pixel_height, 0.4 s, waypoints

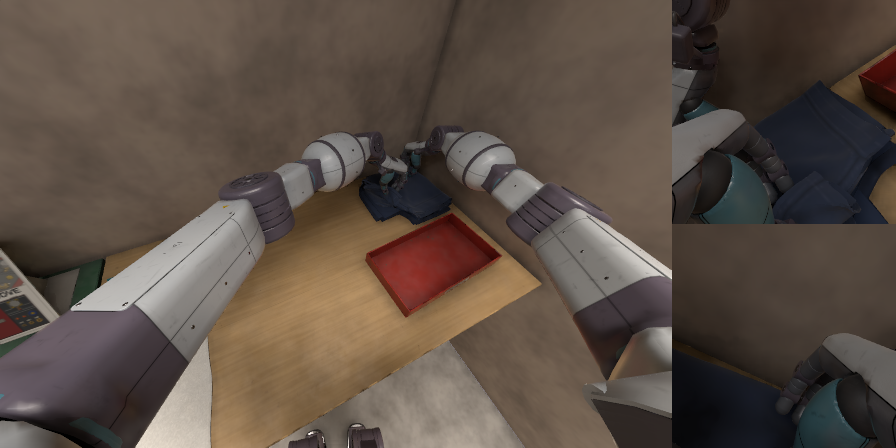R 321 632 842, -2 100 3, -27 -4 96, 36, tips 22 30 153, 30 87 154, 5 86 154. L 222 619 698, 4 100 2, -90 5 -43, 30, tips 21 -33 153, 30 -83 155, 6 -83 154. Base. Camera 695, 0 77 64, 100 0 0

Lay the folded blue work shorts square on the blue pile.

R407169063t500500500i500500500m500501500 L390188078500500500501t500501500i500500500m500500500 B500500500
